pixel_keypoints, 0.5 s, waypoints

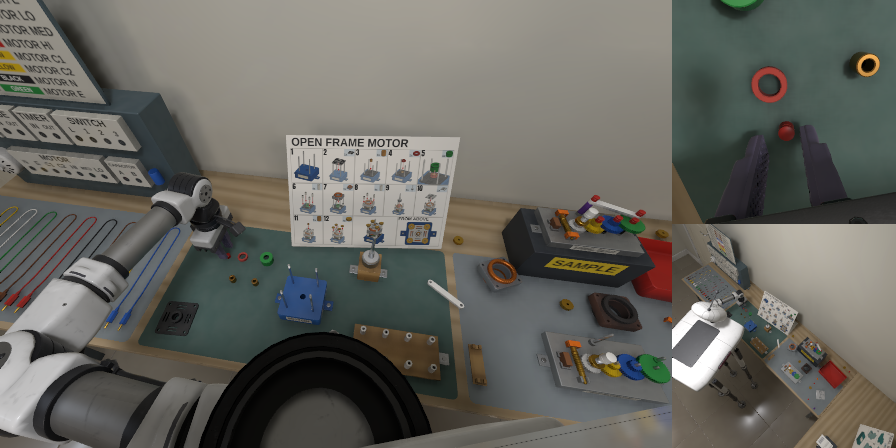R -297 68 751, 0 61 79, -16 78 -61, 26. Base. Head -9 52. Camera 669, 0 -61 -79

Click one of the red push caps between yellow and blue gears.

R376504522394533519388554520 B500500500 E500500
